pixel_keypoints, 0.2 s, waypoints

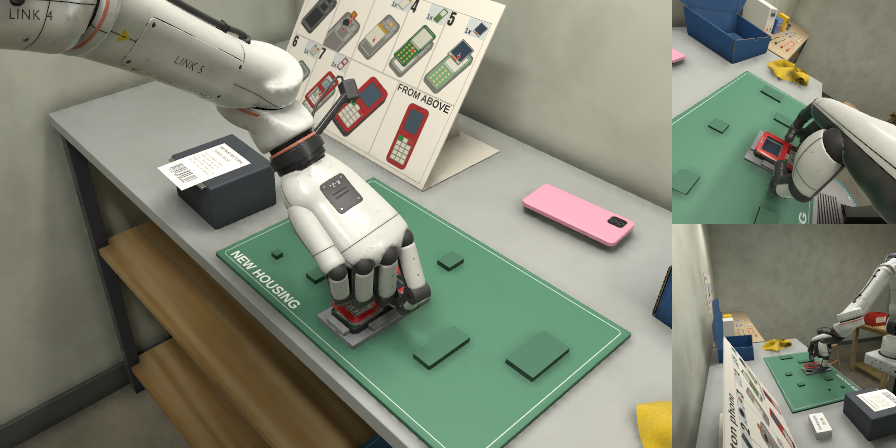R 51 87 838, 14 75 65, 64 43 -63, 23, tips 24 36 154, 24 97 156, 9 63 91, -15 60 81, -31 59 74. Camera 602, -1 -80 -60

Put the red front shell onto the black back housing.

R530497501532597495547614507t500503499i500498499m500500501r500500500l501499501
